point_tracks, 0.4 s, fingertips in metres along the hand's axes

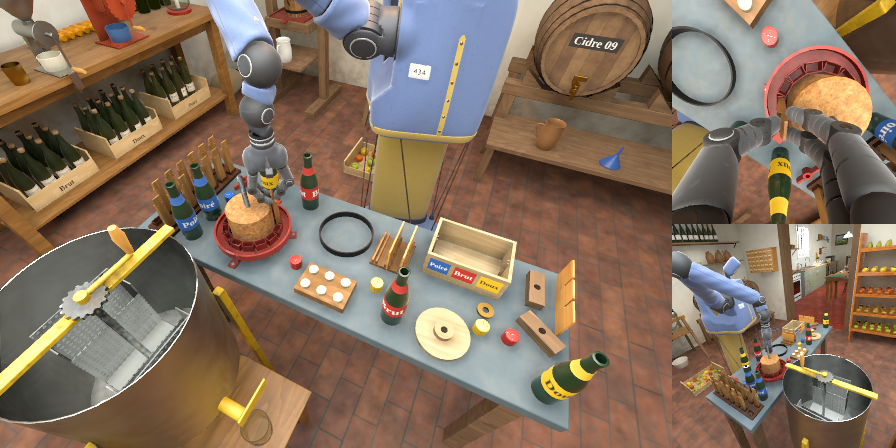R -183 -84 933, -2 65 76, -98 15 -16, 3, tips 0 -14 176, 15 12 178, -15 11 178. Base. Camera 824, 1 -66 -75
0: (265.0, 160.2, 0.842)
1: (275.0, 192.9, 0.935)
2: (266.8, 194.1, 0.931)
3 thumb: (0.000, -0.014, 0.176)
4 index: (0.015, 0.012, 0.178)
5 middle: (-0.015, 0.011, 0.178)
base: (0.000, 0.000, 0.000)

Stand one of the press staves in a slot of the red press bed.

0: (265.1, 160.1, 0.842)
1: (276.2, 192.8, 0.936)
2: (265.7, 194.2, 0.931)
3 thumb: (0.000, -0.018, 0.176)
4 index: (0.015, 0.016, 0.178)
5 middle: (-0.015, 0.015, 0.178)
